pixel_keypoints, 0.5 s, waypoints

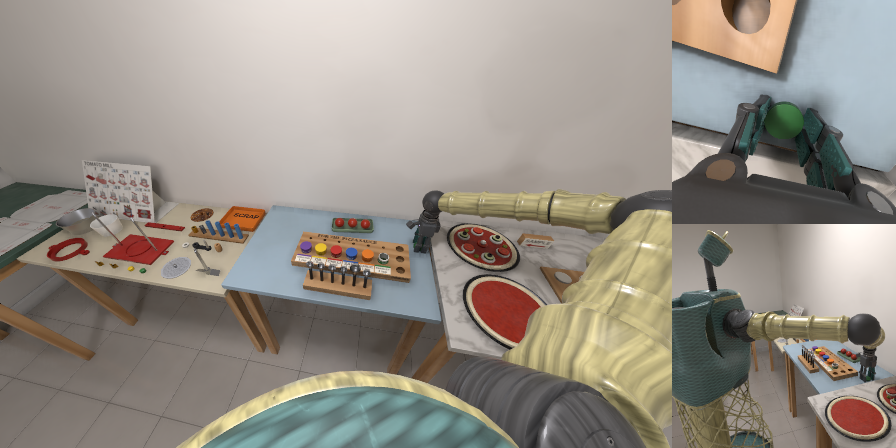R 369 92 988, 1 75 66, 18 -65 74, 45. Base. Head -24 41. Camera 741, 0 -75 -66

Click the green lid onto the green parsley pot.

R588492471582531478581518469 B500500500 E500500
